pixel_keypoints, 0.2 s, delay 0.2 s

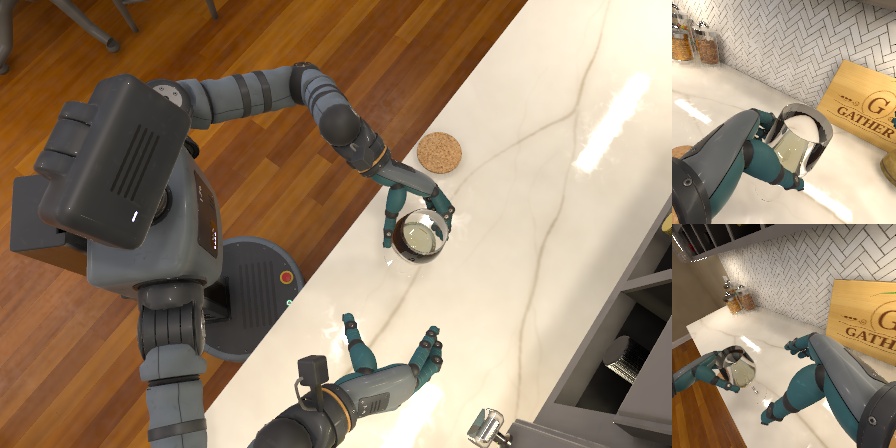R 75 143 654, 14 -52 84, 98 17 -5, 96, tips 15 -12 123, 21 106 124, 4 106 126, -13 106 122, -28 104 102. L 132 19 786, 11 91 41, -99 14 -3, 76, tips 15 1 126, 21 -91 125, 4 -89 125, -12 -86 122, -27 -88 109. Camera 984, 0 -28 -96

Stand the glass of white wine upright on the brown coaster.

R548764497511645498594668498t500500500i500499500m500500500r500500500l500500500 L578351530571464525615439530t501483502i499514500m500504500l500500500
